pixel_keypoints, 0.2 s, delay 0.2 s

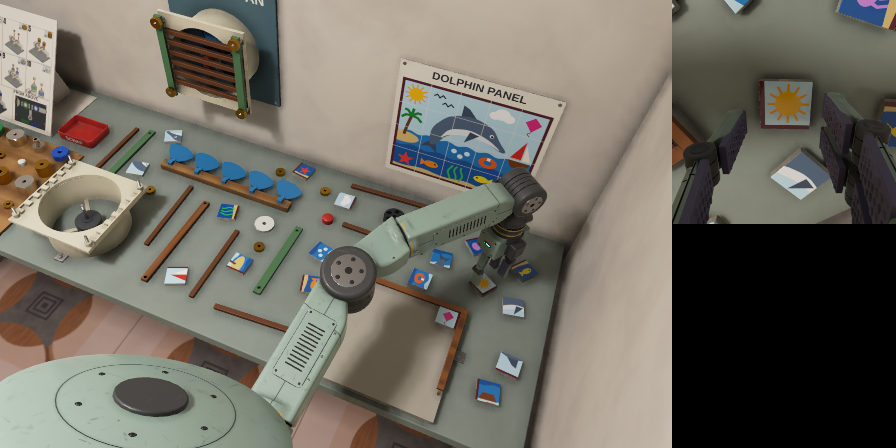R 328 103 1228, -5 66 75, 84 -38 38, 54. Base. Camera 1040, 4 -65 -76

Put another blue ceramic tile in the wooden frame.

R664522511636584511661564510 B500500500
